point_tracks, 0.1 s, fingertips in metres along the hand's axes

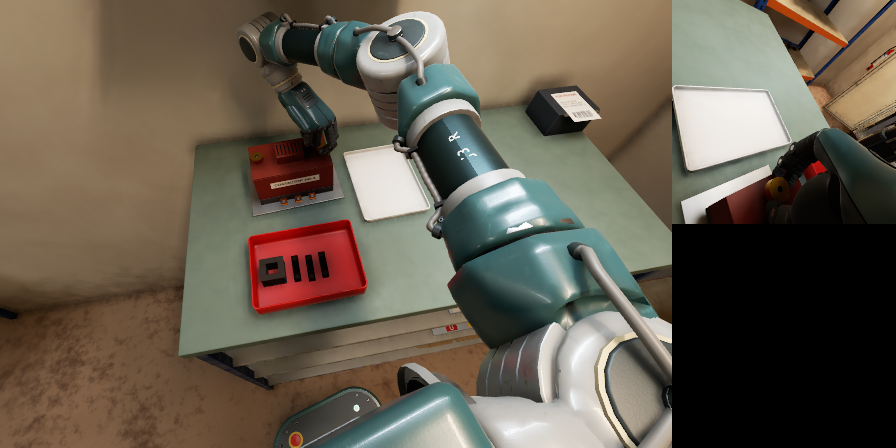R -38 -176 687, -1 54 84, 79 52 -33, 19, tips 15 29 124, 24 64 125, 6 62 125, -10 44 56, -22 42 51. Base. Head -24 57. Camera 605, 0 -54 -84
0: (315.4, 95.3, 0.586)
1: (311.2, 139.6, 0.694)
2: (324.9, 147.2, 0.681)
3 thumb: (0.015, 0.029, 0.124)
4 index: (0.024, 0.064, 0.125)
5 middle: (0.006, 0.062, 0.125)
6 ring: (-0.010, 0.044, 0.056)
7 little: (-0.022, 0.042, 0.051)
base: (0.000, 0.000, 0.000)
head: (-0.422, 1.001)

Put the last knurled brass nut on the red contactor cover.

0: (316.2, 95.7, 0.586)
1: (310.3, 141.2, 0.691)
2: (327.2, 145.9, 0.684)
3 thumb: (0.015, 0.028, 0.124)
4 index: (0.024, 0.065, 0.125)
5 middle: (0.006, 0.063, 0.125)
6 ring: (-0.010, 0.044, 0.055)
7 little: (-0.022, 0.041, 0.051)
